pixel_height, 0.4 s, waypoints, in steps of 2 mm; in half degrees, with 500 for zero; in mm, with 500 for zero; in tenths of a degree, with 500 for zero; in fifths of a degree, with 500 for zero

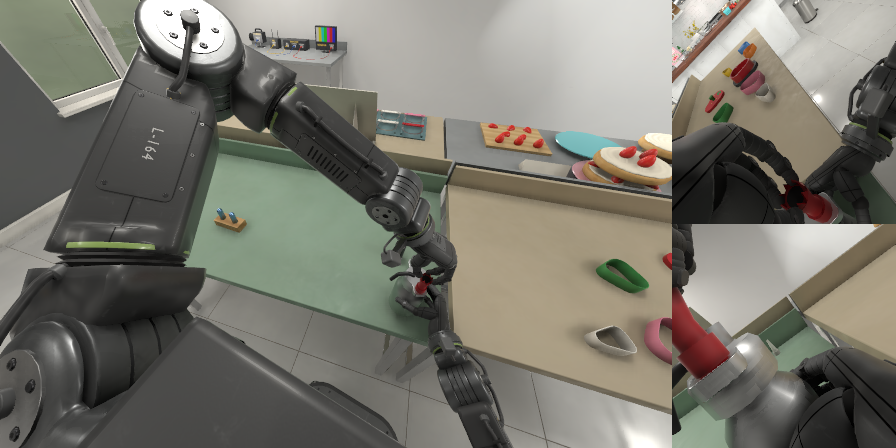R 180 517 245, -67 20 71, 73 -1 69, 66, tips 13 0 104, 18 79 105, 4 79 106, -10 80 103, -22 76 91. L 177 398 217, 0 100 0, -98 0 21, 11, tips 10 -28 103, 20 -56 105, 2 -47 102, -8 -34 53, -18 -33 48. Base. Head 27 48. Camera 1399, 0 75 67, 100 0 0

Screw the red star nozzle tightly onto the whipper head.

R408289439499500500486t499550487i499470497m500485499r500494500l500497501 L425275501499499500489t509468483i497520492m503510495r500500497l501499497 B500500500
